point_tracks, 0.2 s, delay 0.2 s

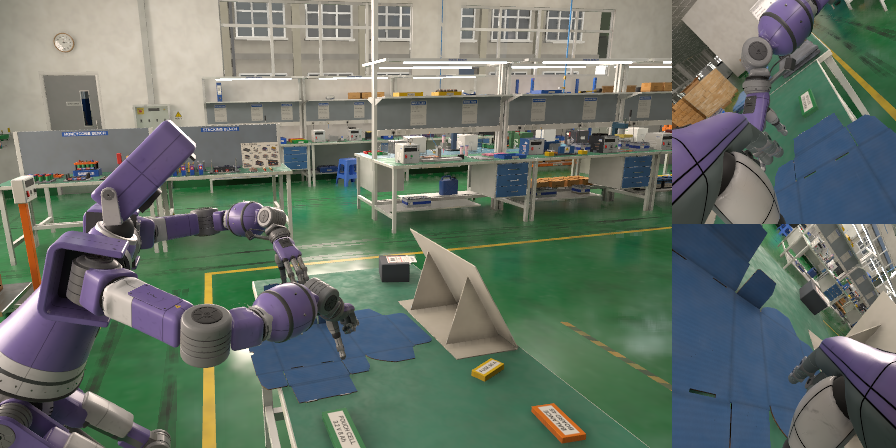R 27 307 1281, 30 90 30, 19 -37 91, 72, tips 15 -12 123, 15 105 124, 6 43 79, -10 40 71. L -133 177 1438, 19 98 9, -42 0 91, 96, tips 15 13 123, 21 -105 124, 4 -106 125, -12 -107 121. Base. Camera 691, -2 -97 -24
0: (331.5, 300.8, 1.245)
1: (342.4, 350.6, 1.240)
2: (348.3, 330.0, 1.323)
3: (0.015, -0.012, 0.123)
4: (0.015, 0.105, 0.124)
5: (0.006, 0.043, 0.079)
6: (-0.010, 0.040, 0.071)
10: (281.9, 243.3, 1.427)
11: (283.5, 280.8, 1.491)
12: (296.8, 285.4, 1.385)
13: (0.015, 0.013, 0.123)
14: (0.021, -0.105, 0.124)
15: (0.004, -0.106, 0.125)
16: (-0.012, -0.107, 0.121)
base: (0.000, 0.000, 0.000)

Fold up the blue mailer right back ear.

0: (333.2, 303.4, 1.247)
1: (345.0, 350.8, 1.250)
2: (349.9, 334.2, 1.317)
3: (0.015, 0.003, 0.124)
4: (0.015, 0.095, 0.126)
5: (0.006, 0.043, 0.074)
6: (-0.010, 0.040, 0.066)
10: (284.7, 253.1, 1.426)
11: (284.8, 288.7, 1.495)
12: (296.9, 296.8, 1.389)
15: (0.004, -0.106, 0.126)
16: (-0.013, -0.106, 0.122)
